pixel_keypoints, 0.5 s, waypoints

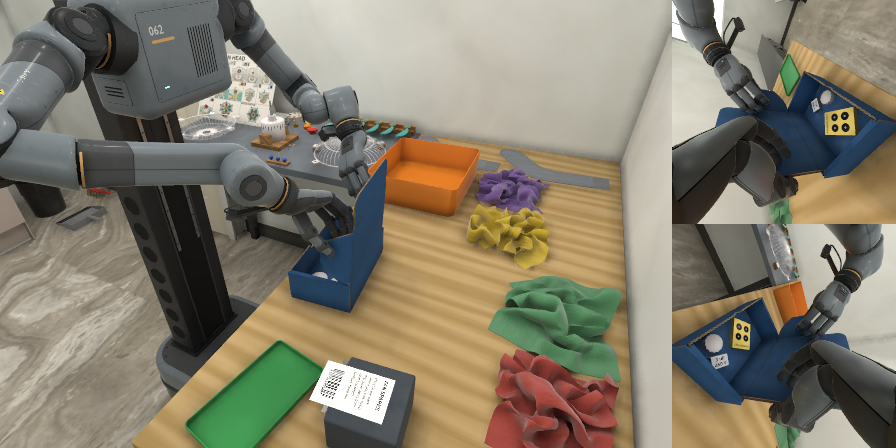R -4 35 792, 54 81 24, 44 -51 74, 33, tips 16 22 124, 26 71 125, 6 72 125, -15 71 121. L 77 -73 952, 57 76 31, 32 -55 77, 28, tips 16 -25 123, 26 -69 125, 6 -71 125, -15 -70 121. Base. Camera 639, -4 -83 -55

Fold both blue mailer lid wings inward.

R461450500493531514498523483t502524494i499487497m500493498r500493500 L502389501533448492530454514t503476493i499513496m500507497r501506500 B500500500
